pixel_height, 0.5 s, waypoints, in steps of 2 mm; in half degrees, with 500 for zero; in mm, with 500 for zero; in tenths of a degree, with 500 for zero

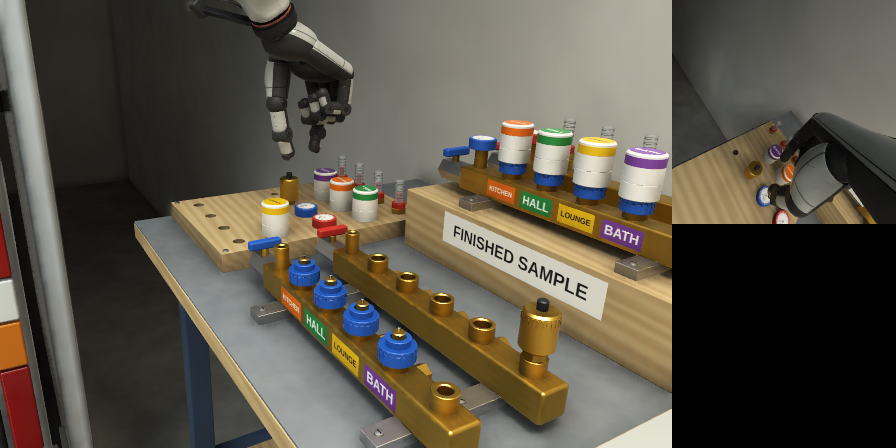R -52 204 934, 0 100 -2, 60 1 80, 26, tips 21 33 177, 22 100 178, 9 62 105, -14 57 94, -31 56 85. Base. Camera 1202, 1 34 94, 100 -2 0

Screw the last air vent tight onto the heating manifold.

R293155485502488501501t499500500i500500500m500500500r500500500l501500499 B500500500
